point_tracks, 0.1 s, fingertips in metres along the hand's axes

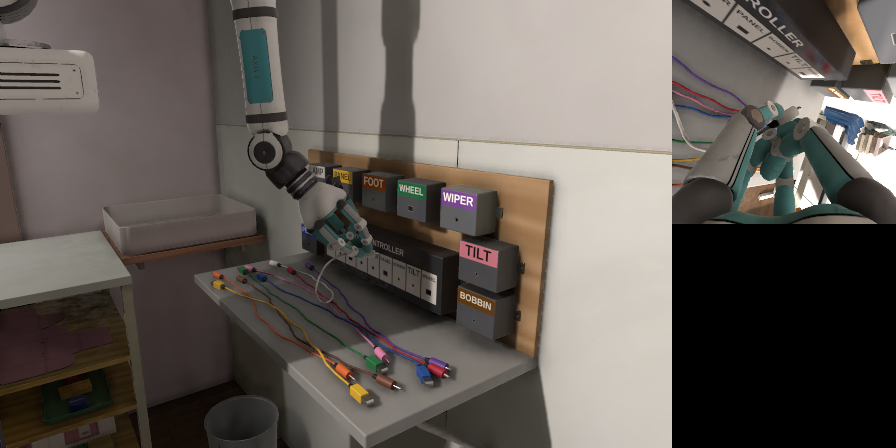R 47 46 914, 67 73 11, 9 6 -99, 12, tips 0 -14 150, -20 6 99, 9 13 147, -5 10 146, 9 3 130. Base. Camera 415, -2 -97 -24
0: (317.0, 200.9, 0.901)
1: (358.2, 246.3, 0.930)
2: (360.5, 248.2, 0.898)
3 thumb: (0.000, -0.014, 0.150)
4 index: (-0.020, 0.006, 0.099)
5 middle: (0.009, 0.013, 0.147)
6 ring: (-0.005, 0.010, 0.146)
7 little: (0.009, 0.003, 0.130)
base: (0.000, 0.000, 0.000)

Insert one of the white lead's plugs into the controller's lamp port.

0: (307.2, 198.7, 0.920)
1: (347.1, 242.2, 0.955)
2: (349.9, 243.1, 0.935)
3 thumb: (0.000, -0.007, 0.146)
6 ring: (-0.002, 0.001, 0.141)
7 little: (0.008, 0.003, 0.130)
